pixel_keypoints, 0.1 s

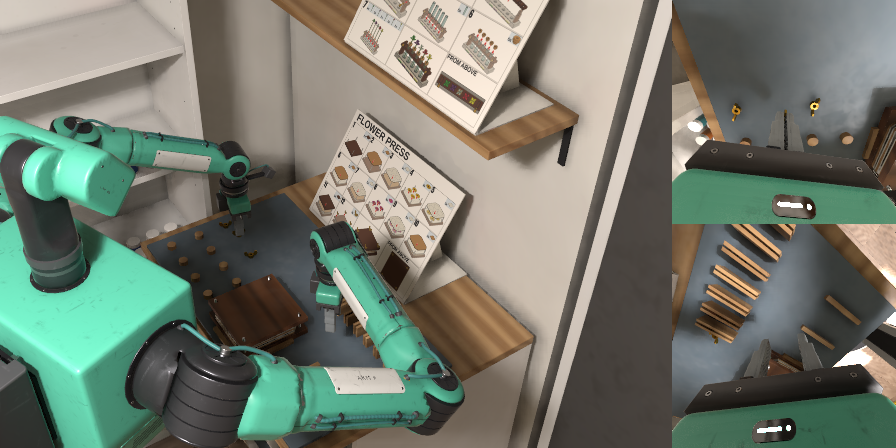R -6 195 1699, -1 77 64, -21 63 -75, 41. L -240 13 2017, 0 77 64, 33 61 -73, 2. Base. Camera 1366, 0 -77 -64

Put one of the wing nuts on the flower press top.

R496576500 L404449475410510478407505474
